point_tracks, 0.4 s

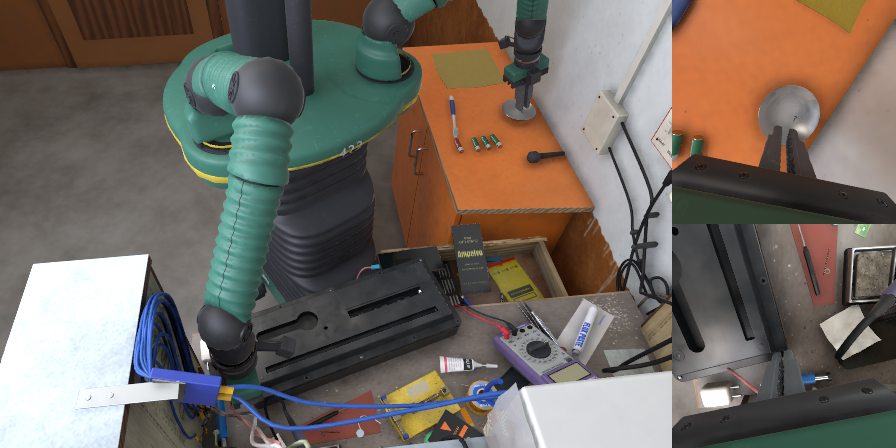R -154 304 900, -1 64 77, 34 72 -60, 4. L 539 -345 1470, 21 60 77, 90 -42 9, 10. Base. Camera 942, 0 -63 -77
0: (238.2, 366.0, 0.808)
1: (246.2, 388.5, 0.907)
2: (249.4, 401.1, 0.893)
10: (525.0, 68.7, 1.377)
11: (526.1, 101.3, 1.471)
12: (517.1, 105.4, 1.469)
base: (0.000, 0.000, 0.000)

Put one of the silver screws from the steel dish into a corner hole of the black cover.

0: (236.1, 364.8, 0.810)
1: (245.5, 388.0, 0.908)
2: (247.3, 399.0, 0.896)
10: (524.7, 68.5, 1.377)
11: (525.9, 101.1, 1.471)
12: (516.9, 105.3, 1.469)
